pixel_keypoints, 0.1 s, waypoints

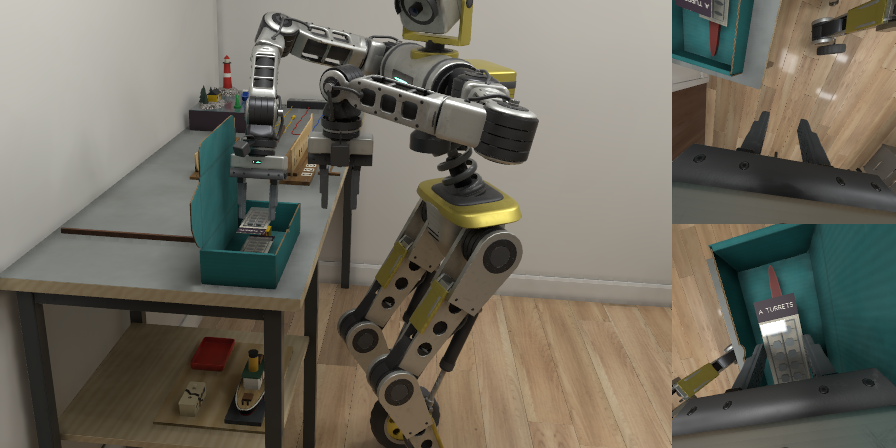R -163 -21 1517, -6 99 11, -99 -7 10, 51. L 6 -40 1312, -3 93 36, 100 4 -2, 40. Base. Camera 1405, 3 -93 -36

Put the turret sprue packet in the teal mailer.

R423423509436511509406507509 L504367500 B500500500
